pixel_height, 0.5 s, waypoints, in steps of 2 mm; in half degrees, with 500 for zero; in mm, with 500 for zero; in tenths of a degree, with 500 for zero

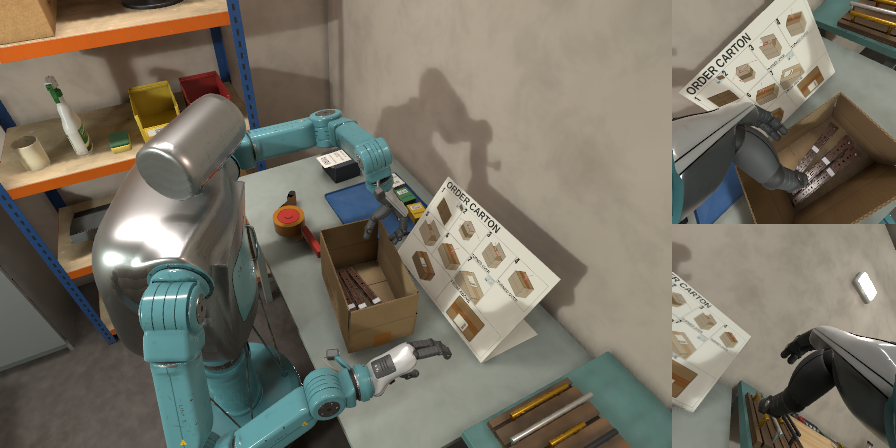R 169 785 409, 76 61 24, 59 -80 14, 70, tips 15 4 125, 21 89 125, 4 90 125. L 100 759 735, -36 89 -28, -87 -43 -24, 66, tips 15 -7 124, 21 -88 125, 4 -88 125. Base. Camera 1795, -1 70 72, 100 2 0

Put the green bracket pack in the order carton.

R427361505500500500501i500500500m500501501 L387211516445518505504t500502500i500498500m500498500 B500500500
